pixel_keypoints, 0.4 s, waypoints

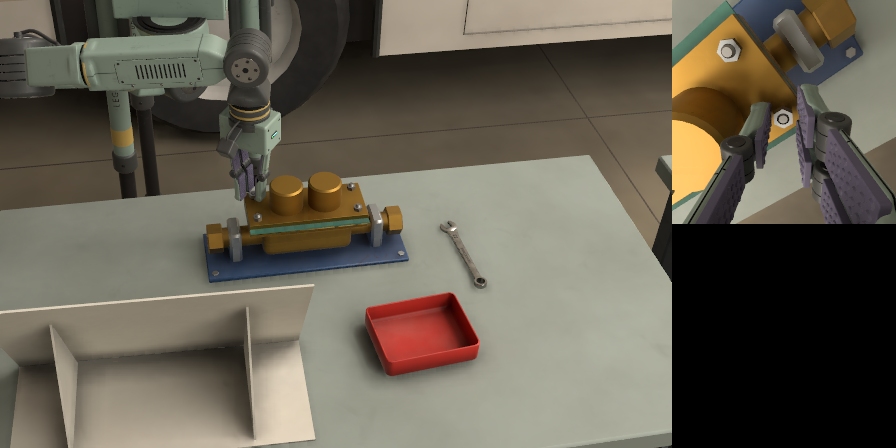R -138 -60 1618, -3 76 65, -90 -31 32, 18. Base. Camera 1130, 3 -76 -65

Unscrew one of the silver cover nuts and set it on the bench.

R414355500420451498413437502 B500500500
